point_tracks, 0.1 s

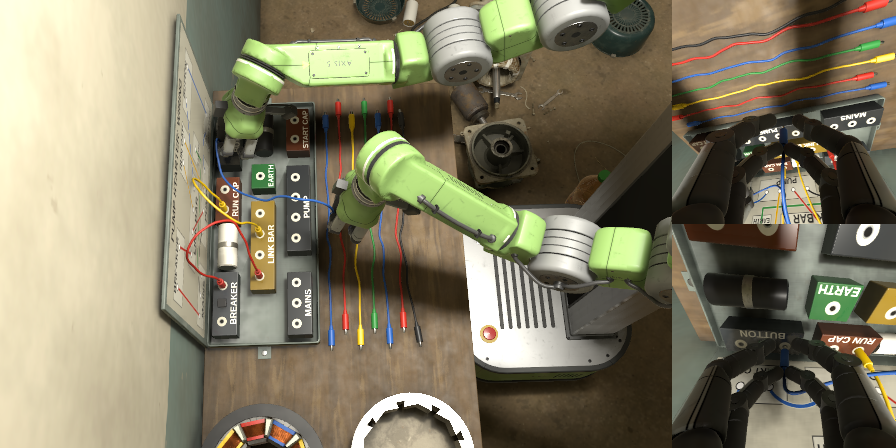R -194 -153 1321, -32 35 88, 13 94 -33, 16, tips 18 -16 147, 18 16 147, -18 8 146, -18 -8 146. L 16 -14 1211, -23 26 94, -23 92 -31, 17, tips 18 16 147, 18 -16 147, -18 -8 145, -18 8 145. Base. Camera 1274, -2 -33 -94
0: (244.0, 108.6, 1.216)
1: (229.6, 131.8, 1.327)
2: (231.3, 149.4, 1.315)
3: (0.018, -0.016, 0.147)
4: (0.018, 0.016, 0.147)
5: (-0.018, 0.008, 0.146)
6: (-0.018, -0.008, 0.146)
10: (363.7, 193.8, 1.098)
11: (342.2, 224.9, 1.205)
12: (347.2, 205.2, 1.216)
13: (0.018, 0.016, 0.147)
14: (0.018, -0.016, 0.147)
15: (-0.018, -0.008, 0.145)
16: (-0.018, 0.008, 0.145)
base: (0.000, 0.000, 0.000)

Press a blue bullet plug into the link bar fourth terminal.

0: (245.7, 110.2, 1.221)
1: (231.3, 133.1, 1.333)
2: (233.0, 150.8, 1.321)
5: (-0.018, -0.015, 0.133)
6: (-0.018, 0.014, 0.133)
10: (363.8, 193.8, 1.098)
11: (342.2, 225.0, 1.205)
12: (347.2, 205.1, 1.216)
14: (0.018, -0.017, 0.147)
15: (-0.018, 0.014, 0.133)
16: (-0.018, -0.015, 0.133)
